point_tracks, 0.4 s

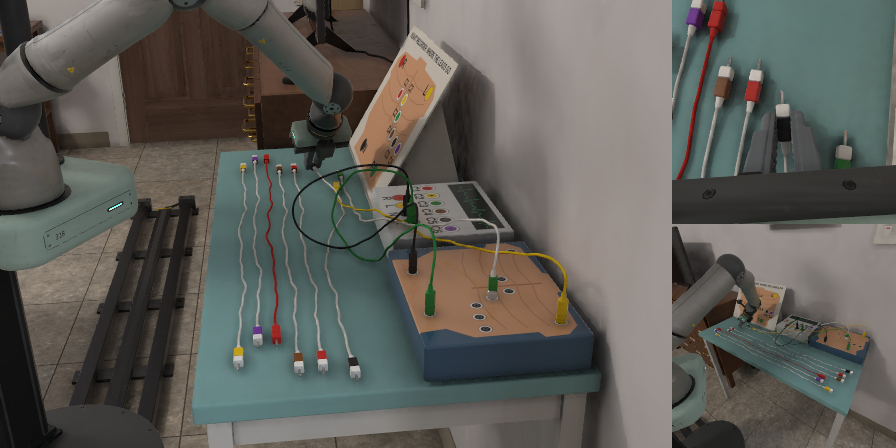R -48 -128 1666, -18 50 85, 94 -16 30, 11. Base. Camera 567, -3 -92 -39
0: (321.6, 126.2, 1.564)
1: (304.6, 162.1, 1.661)
2: (318.9, 160.1, 1.670)
base: (0.000, 0.000, 0.000)

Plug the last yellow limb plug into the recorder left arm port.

0: (304.2, 122.3, 1.571)
1: (282.7, 159.6, 1.660)
2: (291.0, 157.6, 1.670)
